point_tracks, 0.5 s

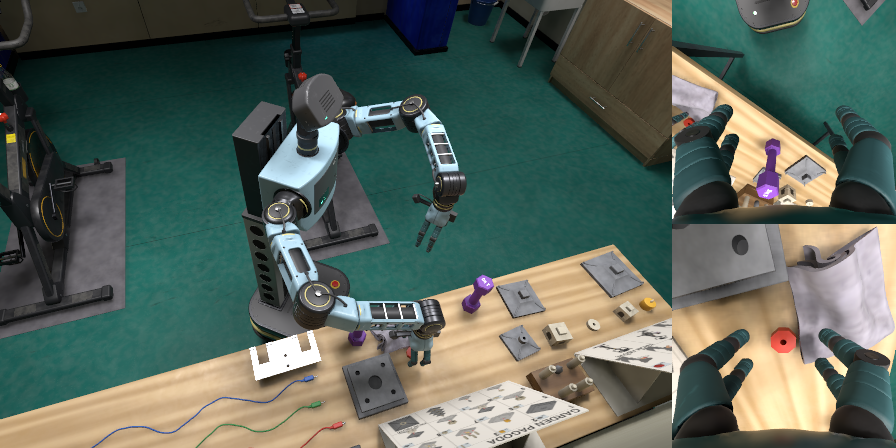R 233 374 1195, -4 63 78, -9 -78 62, 72, tips 19 -44 131, 19 44 131, -19 44 131, -19 -45 131. L 304 28 1259, -4 62 78, 54 -64 54, 107, tips 18 62 131, 19 -61 131, -19 -61 131, -19 61 131. Base. Camera 1206, 4 -62 -78
0: (420.8, 331.0, 1.101)
1: (415.8, 362.6, 1.166)
2: (409.2, 333.0, 1.223)
3: (0.019, -0.044, 0.131)
4: (0.019, 0.044, 0.131)
5: (-0.019, 0.044, 0.131)
6: (-0.019, -0.045, 0.131)
10: (440.4, 207.0, 1.166)
11: (439.0, 219.1, 1.294)
12: (422.4, 245.2, 1.225)
13: (0.018, 0.062, 0.131)
14: (0.019, -0.061, 0.131)
15: (-0.019, -0.061, 0.131)
16: (-0.019, 0.061, 0.131)
base: (0.000, 0.000, 0.000)

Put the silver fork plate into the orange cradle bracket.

0: (421.7, 331.6, 1.100)
1: (421.9, 354.0, 1.184)
2: (404.6, 341.9, 1.205)
3: (0.019, -0.027, 0.131)
4: (0.019, 0.028, 0.131)
5: (-0.019, 0.028, 0.131)
6: (-0.019, -0.028, 0.131)
14: (0.019, -0.062, 0.131)
16: (-0.019, 0.062, 0.131)
